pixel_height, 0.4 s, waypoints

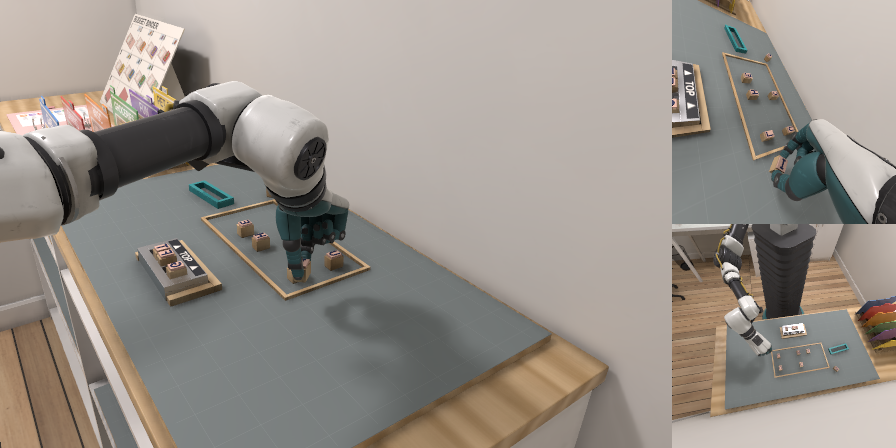R -37 358 600, 0 100 -1, 23 1 97, 8, tips 15 31 124, 15 64 125, 7 44 67, -9 40 59, -21 40 54. Base. Camera 440, 1 45 89, 100 -2 0

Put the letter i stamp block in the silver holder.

R252234100500522500492t501517494i503483494m500500496r500501497l500501497
